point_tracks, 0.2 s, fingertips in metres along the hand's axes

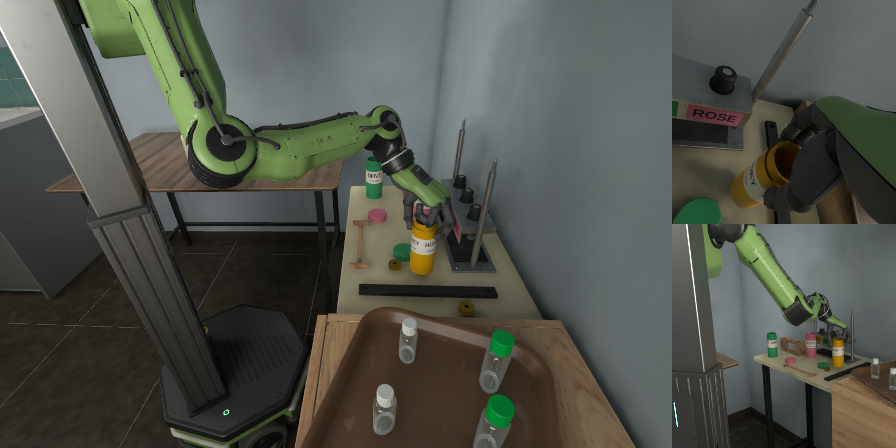R 183 8 685, 6 84 54, 82 27 -50, 45, tips 15 16 124, 24 76 125, 6 76 125, -10 41 57. Base. Camera 1292, -6 -84 -55
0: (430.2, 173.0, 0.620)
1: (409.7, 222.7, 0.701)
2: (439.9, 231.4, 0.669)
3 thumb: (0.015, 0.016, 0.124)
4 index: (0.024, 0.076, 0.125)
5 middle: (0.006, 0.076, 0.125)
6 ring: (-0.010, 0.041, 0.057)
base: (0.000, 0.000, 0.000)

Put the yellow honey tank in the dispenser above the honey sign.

0: (434.5, 149.6, 0.628)
1: (416.8, 202.5, 0.705)
2: (440.4, 207.9, 0.681)
3 thumb: (0.016, 0.034, 0.121)
4 index: (0.023, 0.066, 0.124)
5 middle: (0.006, 0.067, 0.123)
6 ring: (-0.010, 0.042, 0.056)
